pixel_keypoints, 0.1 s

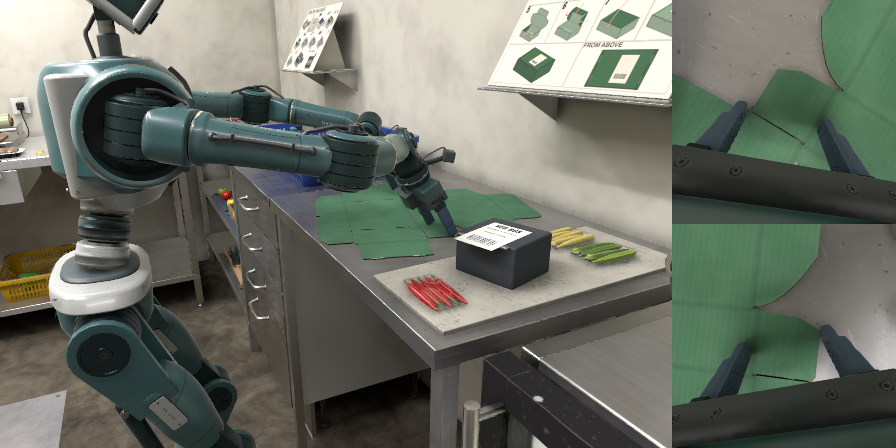R 229 0 1140, 49 76 43, 37 28 -89, 81. L 181 -96 1422, 47 73 49, 40 32 -86, 81. Base. Camera 402, -4 -94 -33

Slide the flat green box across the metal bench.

R578435506585494506611512501 L540397502565460499545443504 B500500500
